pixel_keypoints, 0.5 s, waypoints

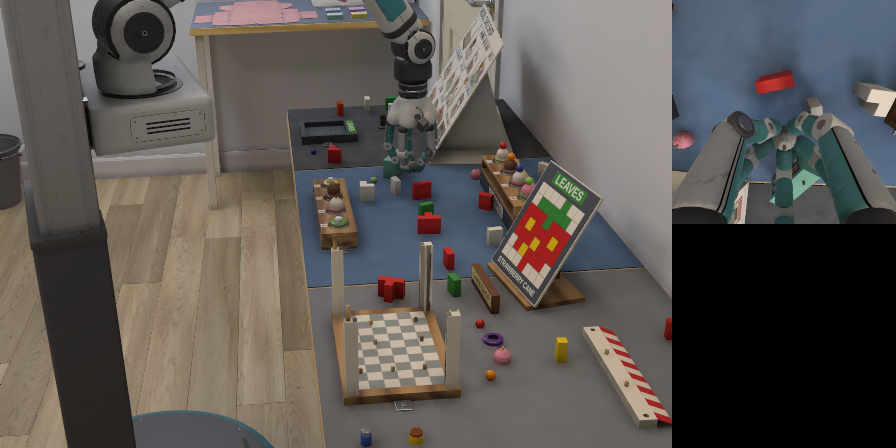R 160 -127 1926, 3 91 42, -69 -29 67, 21, tips 0 -18 146, 17 -6 147, 11 16 147, -11 15 147, -18 -6 146. Base. Camera 756, -3 -91 -42

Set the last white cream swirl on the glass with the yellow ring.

R519314477525400480515395475t500504498i494503497m495495497r505494497l506502497 B500500500
